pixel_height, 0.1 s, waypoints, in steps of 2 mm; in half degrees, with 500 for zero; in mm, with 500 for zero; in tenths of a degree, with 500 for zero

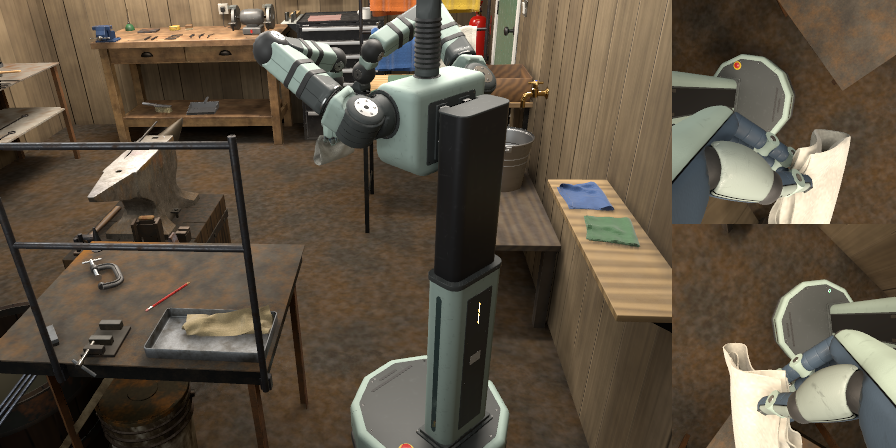R 16 627 1785, -67 71 24, 67 71 -23, 0, tips 12 32 106, 18 46 106, 1 44 106, -11 39 103. L -55 626 1723, -11 70 71, -10 -72 69, 1, tips 13 -30 106, 18 -43 106, 2 -43 106, -11 -40 103. Base. Camera 1724, -2 47 88, 100 4 0

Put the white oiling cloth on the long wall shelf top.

R349130548500500501499t505534483i498481490m503490495r500499499 L326137549501501500499t504465483i497519491m502509495r500502499 B487514354
